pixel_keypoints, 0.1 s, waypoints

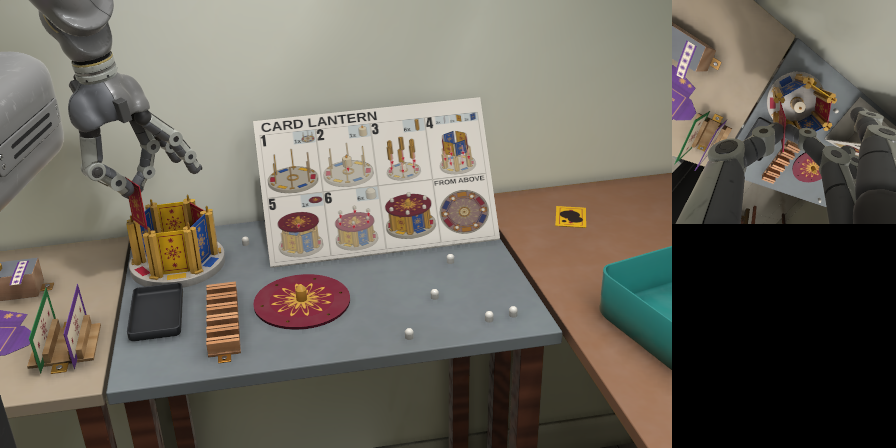R -318 -67 1288, 14 84 53, 77 -43 47, 0, tips 0 -11 175, 30 96 176, 0 8 177, -30 95 176. Camera 688, -6 -88 -46

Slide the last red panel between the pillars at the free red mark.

R275334502291443501302435501t500508496i500500500m500487494r500500500
